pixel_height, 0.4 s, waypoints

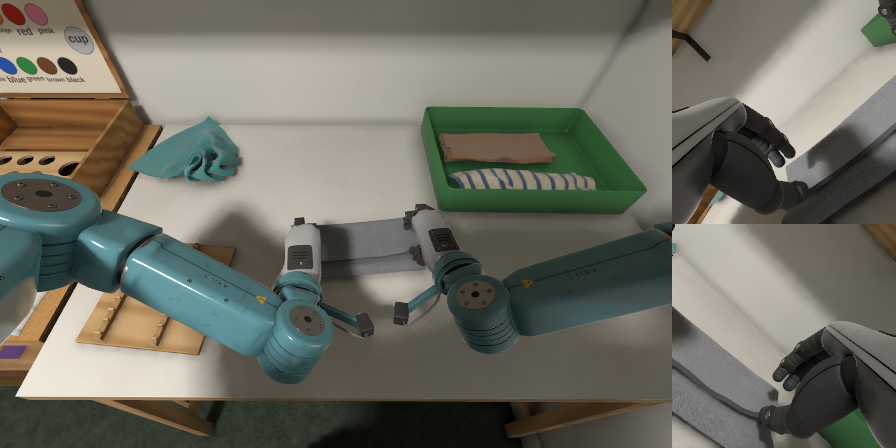R 137 470 340, -5 85 52, -8 -52 85, 30, tips 15 25 125, 21 69 126, 4 69 126. L -47 470 312, -5 85 52, 8 52 -85, 28, tips 15 -25 124, 21 -68 125, 4 -69 125. Base. Head 0 52. Camera 520, 0 78 62, 100 0 0

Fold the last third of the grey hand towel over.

R413237058490500499512t500493500i500506500m500507500 L307251058490501499514t500509500i500493500m500492500 B500500500 E500502
